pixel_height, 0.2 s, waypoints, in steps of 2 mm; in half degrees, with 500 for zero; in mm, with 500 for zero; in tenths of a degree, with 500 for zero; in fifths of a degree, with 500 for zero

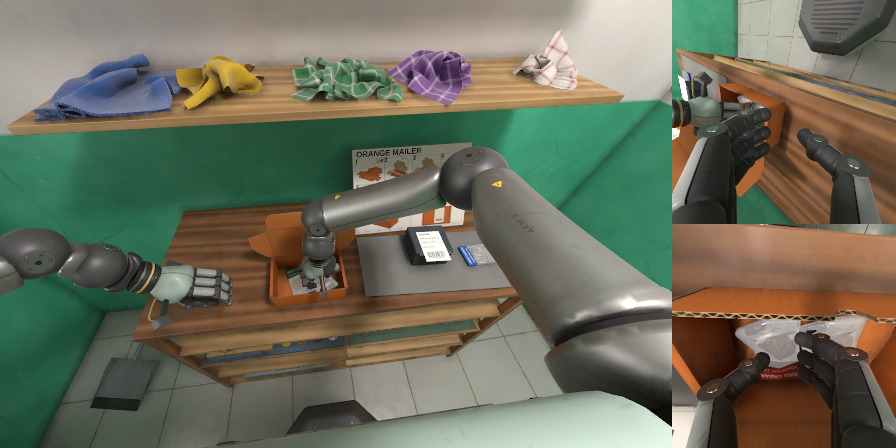R -50 675 388, -5 98 20, -97 0 -26, 31, tips 0 -26 145, 23 21 146, 0 23 147, -23 22 147. L -277 553 260, 57 81 13, -79 58 -20, 30, tips 0 25 145, 23 -23 146, 0 -23 147, -23 -23 146. Base. Head -7 48. Camera 1508, 0 74 67, 100 0 0

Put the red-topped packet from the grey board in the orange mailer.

R318275417500500500507t500496500i500508500m500504500r500505500 L218296478500500500501t500501500i500500500m500500500r500500500 B500500500
